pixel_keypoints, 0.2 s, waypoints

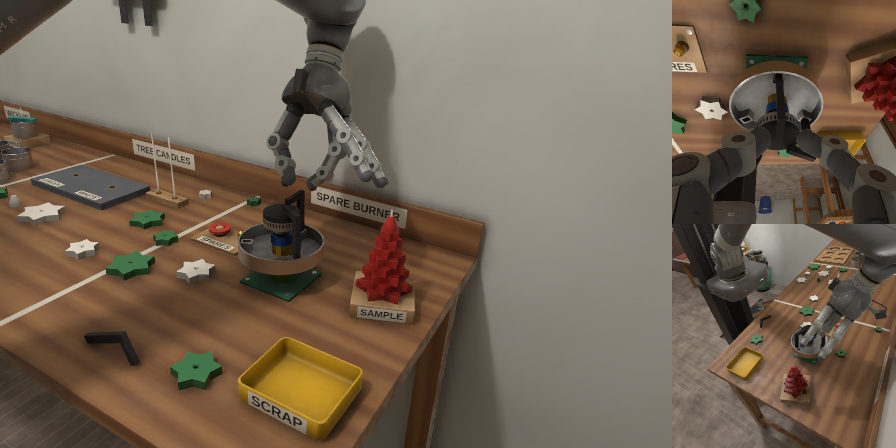R -55 -80 783, -19 98 1, 88 17 -44, 24, tips 0 -25 176, 30 124 157, 0 22 178, -30 124 157. Camera 1239, 5 -90 -43

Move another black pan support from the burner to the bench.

R479332510456437509476442512t500500500i500500500m500500500r500500500
